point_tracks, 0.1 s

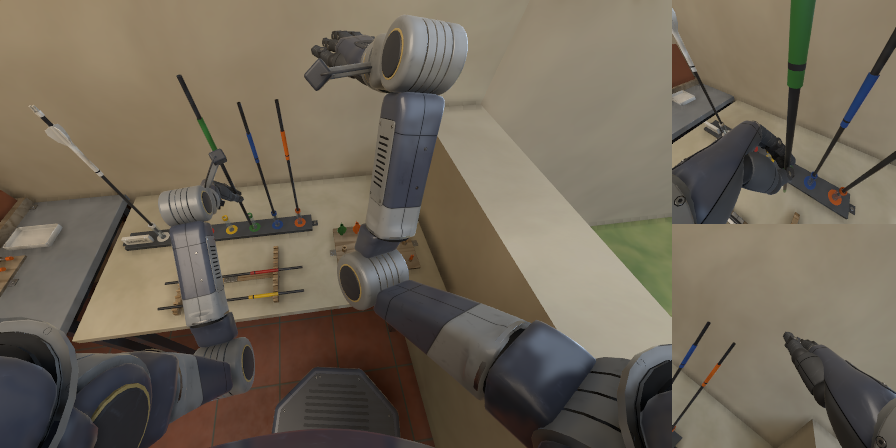R 14 -246 476, -14 15 98, -27 -96 11, 28, tips 55 104 74, 26 141 100, 5 153 102, -18 145 97, -40 123 85. L -269 -74 683, 39 11 91, 80 45 -40, 1, tips 15 -38 124, 24 -52 126, 6 -55 125, -10 -41 59, -20 -38 54. Base. Camera 790, 0 -59 -81
0: (356.8, 37.1, 0.359)
1: (345.9, 104.3, 0.473)
2: (338.9, 81.3, 0.479)
3: (0.055, 0.104, 0.074)
4: (0.026, 0.141, 0.100)
5: (0.005, 0.153, 0.102)
6: (-0.018, 0.145, 0.097)
7: (-0.040, 0.123, 0.085)
10: (196.1, 185.0, 0.573)
11: (238.2, 197.3, 0.678)
12: (233.2, 194.2, 0.687)
13: (0.015, -0.038, 0.124)
14: (0.024, -0.052, 0.126)
15: (0.006, -0.055, 0.125)
16: (-0.010, -0.041, 0.059)
17: (-0.020, -0.038, 0.054)
base: (0.000, 0.000, 0.000)

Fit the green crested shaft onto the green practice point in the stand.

0: (356.9, 37.3, 0.359)
1: (345.9, 104.3, 0.474)
2: (339.0, 81.4, 0.479)
4: (0.026, 0.143, 0.097)
10: (189.4, 173.9, 0.589)
11: (230.6, 187.1, 0.697)
12: (225.7, 184.4, 0.704)
13: (0.015, -0.048, 0.121)
14: (0.023, -0.047, 0.124)
15: (0.006, -0.051, 0.123)
16: (-0.010, -0.041, 0.058)
17: (-0.020, -0.038, 0.055)
